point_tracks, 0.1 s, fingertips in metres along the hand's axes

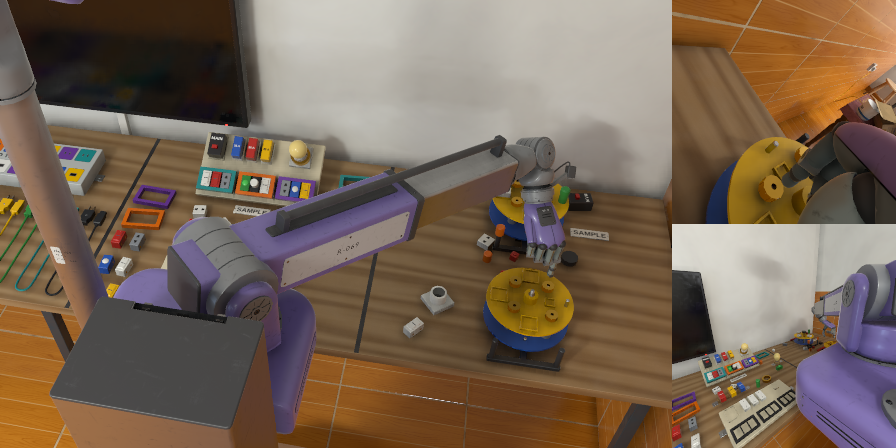R 439 73 1564, -1 69 72, 23 70 -67, 34, tips 15 12 122, 15 85 123, 6 37 87, -9 32 78, -18 32 70. Base. Camera 1312, 0 -69 -72
0: (555.0, 217.9, 1.478)
1: (537.2, 248.2, 1.583)
2: (547.9, 267.1, 1.546)
3 thumb: (0.015, 0.012, 0.122)
4 index: (0.015, 0.085, 0.123)
5 middle: (0.006, 0.037, 0.087)
6 ring: (-0.009, 0.032, 0.078)
7 little: (-0.018, 0.032, 0.070)
base: (0.000, 0.000, 0.000)

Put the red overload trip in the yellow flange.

0: (550.3, 210.9, 1.491)
1: (531.0, 244.2, 1.591)
2: (546.6, 257.2, 1.565)
3 thumb: (0.015, 0.016, 0.122)
4 index: (0.015, 0.074, 0.123)
6 ring: (-0.008, 0.031, 0.077)
7 little: (-0.018, 0.033, 0.071)
